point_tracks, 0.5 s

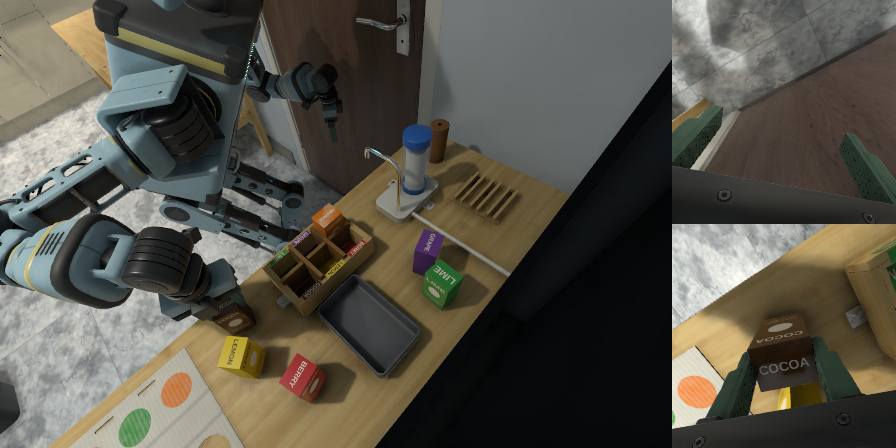R -208 156 589, 12 52 85, 89 -43 14, 50. L -7 -368 1213, 15 57 81, -3 -81 58, 110. Base. Camera 1399, -15 -57 -81
0: (192.2, 283.4, 0.487)
1: (206.6, 314.7, 0.584)
2: (241.7, 297.4, 0.594)
10: (327.9, 100.7, 1.116)
11: (332.7, 117.7, 1.251)
12: (333.7, 139.1, 1.175)
base: (0.000, 0.000, 0.000)

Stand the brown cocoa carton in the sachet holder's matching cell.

0: (172.9, 267.6, 0.443)
1: (192.5, 304.0, 0.540)
2: (229.5, 286.1, 0.550)
10: (327.9, 100.6, 1.116)
11: (332.7, 117.7, 1.251)
12: (333.7, 139.1, 1.175)
